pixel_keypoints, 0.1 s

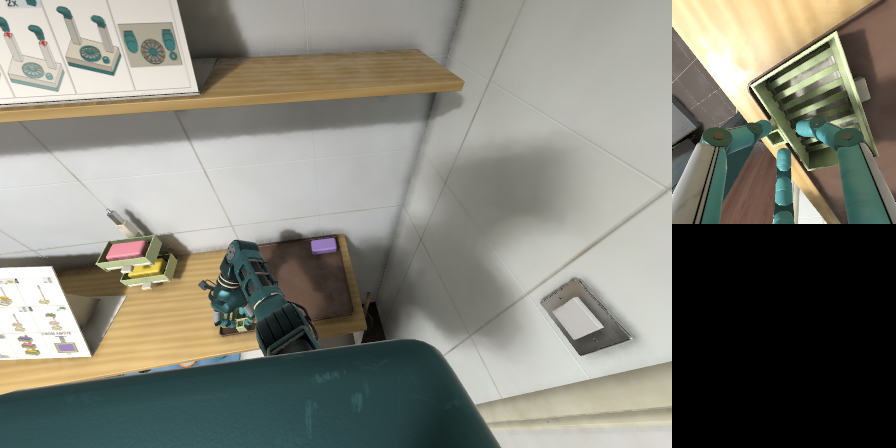R -292 288 738, 3 79 61, 77 -40 49, 35, tips 0 -26 153, 22 13 152, -22 13 152. Base. Head 83 49. Camera 1603, 0 -66 -75

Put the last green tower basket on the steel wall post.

R394605510397647509414632509t500500500i500500500m500500500 B500500500
